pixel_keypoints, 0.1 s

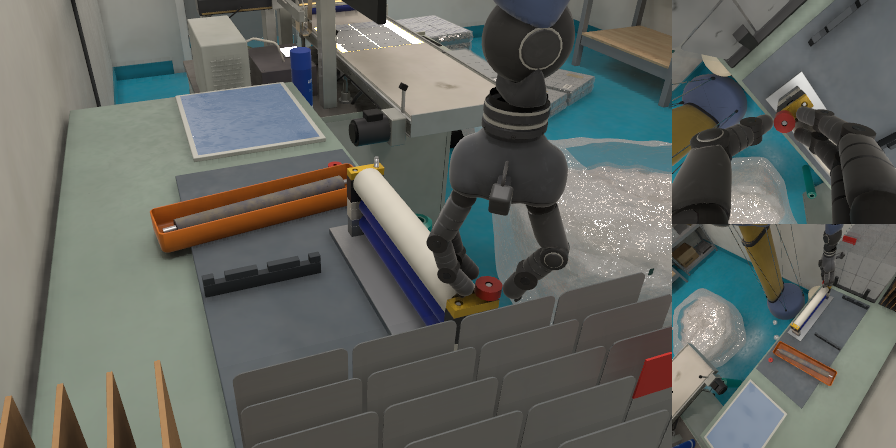R 171 59 661, 2 84 54, -93 -19 33, 29, tips 0 -26 177, 15 25 178, -15 25 178. Base. Camera 1442, -2 -84 -54

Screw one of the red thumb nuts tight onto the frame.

R668437500671585502636573498t500505500i500496500m500496500 B500500500
